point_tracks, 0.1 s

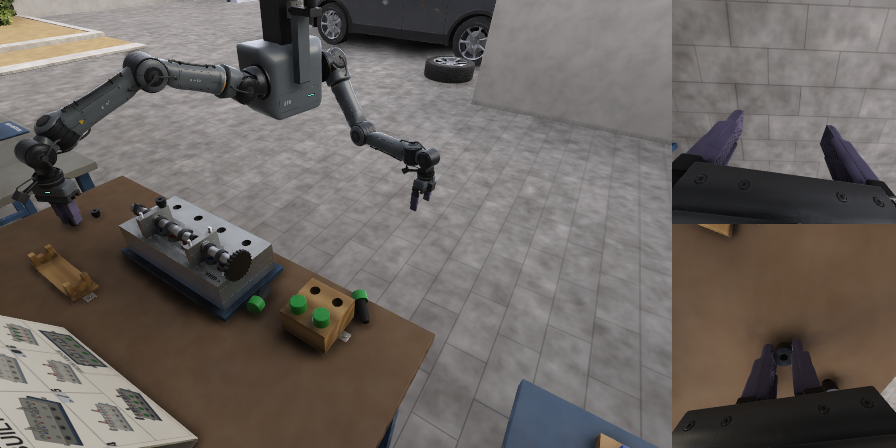R -777 -16 1052, -1 79 61, -100 -5 5, 21. L 360 -92 1534, -1 79 61, 67 -44 59, 94. Base. Camera 1526, 1 -79 -61
0: (51.2, 182.6, 0.979)
1: (77.2, 218.1, 1.051)
2: (63.7, 217.3, 1.053)
10: (423.8, 177.1, 1.460)
11: (426.2, 196.1, 1.567)
12: (411.9, 207.0, 1.500)
base: (0.000, 0.000, 0.000)

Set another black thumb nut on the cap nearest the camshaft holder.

0: (48.5, 178.5, 0.971)
1: (71.5, 214.5, 1.044)
2: (64.7, 214.1, 1.045)
10: (423.8, 177.1, 1.459)
11: (426.2, 196.1, 1.566)
12: (411.9, 207.1, 1.499)
